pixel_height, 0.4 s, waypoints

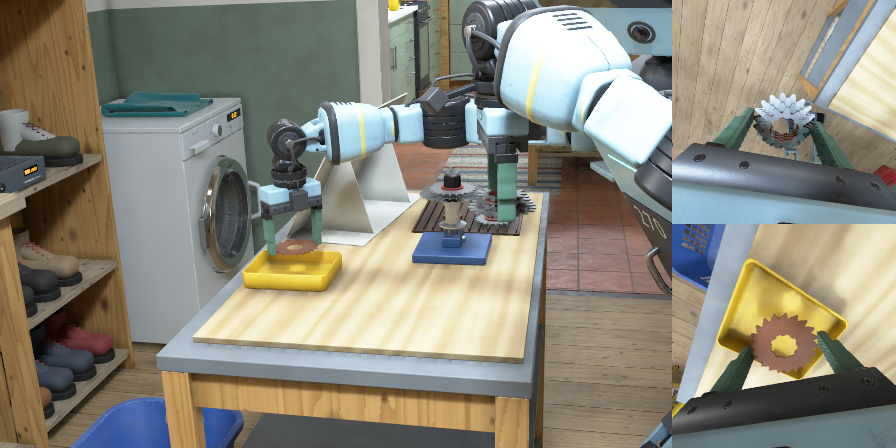R -111 554 1628, 1 100 0, 87 -1 49, 89. L 187 310 1033, 0 100 1, 4 -1 100, 80. Base. Camera 640, -2 30 95, 100 5 0

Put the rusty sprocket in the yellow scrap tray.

R294246078500499500490 L501200331500500500490 B500500500
